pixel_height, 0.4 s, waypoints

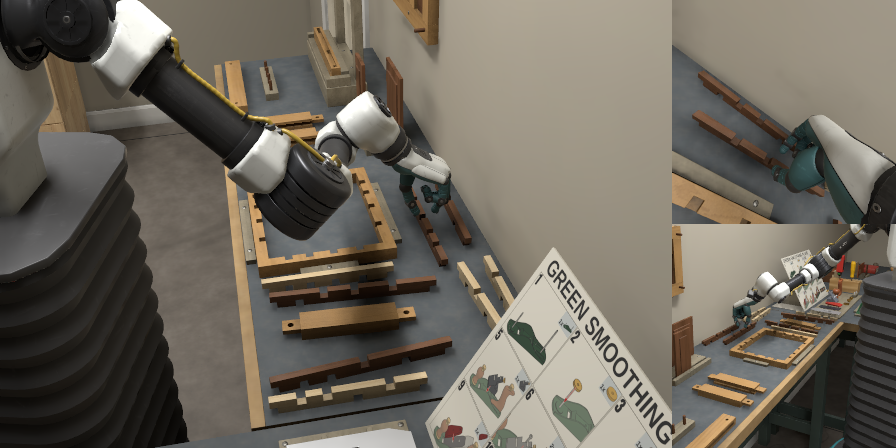R 121 749 1175, 0 100 -1, 99 0 17, 10, tips 15 29 124, 15 64 125, 6 44 74, -10 40 66, -21 39 60. Base. Camera 797, -3 55 83, 100 5 0

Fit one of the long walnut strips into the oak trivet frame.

R425219024501501500501t499500501i499500500m500500500r500500500l500500500 B500500500
